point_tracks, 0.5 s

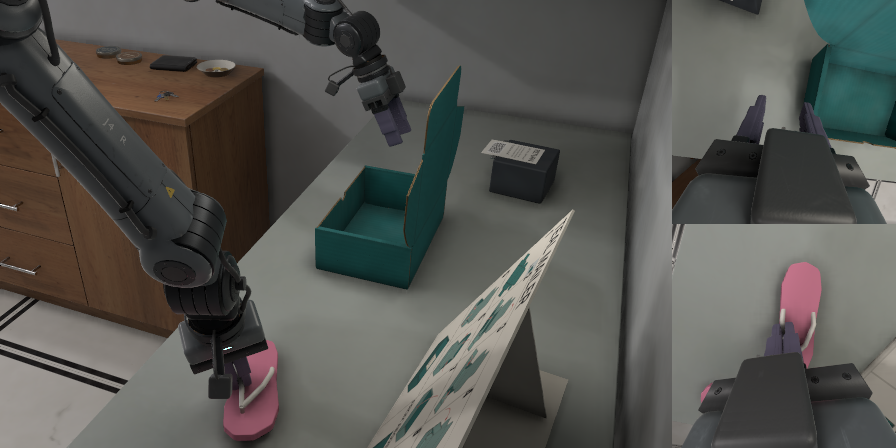R -130 201 887, 8 66 75, 94 -30 17, 6. L 124 -180 1320, 41 85 33, -36 49 -79, 50. Base. Camera 670, 0 -85 -52
0: (218.5, 324.9, 0.797)
1: (228.0, 377.1, 0.884)
2: (246.6, 370.6, 0.889)
10: (373.9, 76.3, 1.279)
11: (392.2, 139.1, 1.292)
12: (402.4, 125.7, 1.347)
base: (0.000, 0.000, 0.000)

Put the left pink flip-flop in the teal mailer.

0: (211.8, 268.0, 0.753)
1: (224.7, 328.1, 0.842)
2: (239.9, 323.0, 0.845)
10: (373.9, 76.4, 1.279)
11: (392.2, 139.2, 1.291)
12: (402.4, 125.9, 1.347)
